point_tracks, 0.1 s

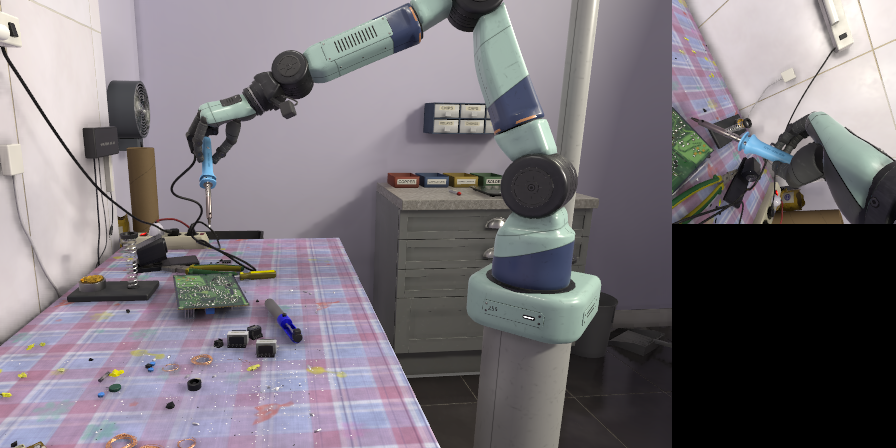R -261 -138 959, -42 80 43, -83 -15 -54, 13, tips 15 30 124, 24 59 125, 6 58 125, -10 43 56, -22 42 51. Camera 347, 1 -98 -22
0: (224.8, 100.7, 0.907)
1: (213.5, 156.6, 0.968)
2: (197.4, 152.8, 0.950)
3: (0.015, 0.030, 0.124)
4: (0.024, 0.059, 0.125)
5: (0.006, 0.058, 0.125)
6: (-0.010, 0.043, 0.056)
7: (-0.022, 0.042, 0.051)

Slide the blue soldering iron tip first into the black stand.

0: (203.1, 92.6, 0.865)
1: (183.6, 141.8, 0.937)
2: (173.7, 139.8, 0.924)
3: (0.018, 0.060, 0.112)
4: (0.022, 0.044, 0.119)
5: (0.005, 0.043, 0.117)
6: (-0.010, 0.043, 0.055)
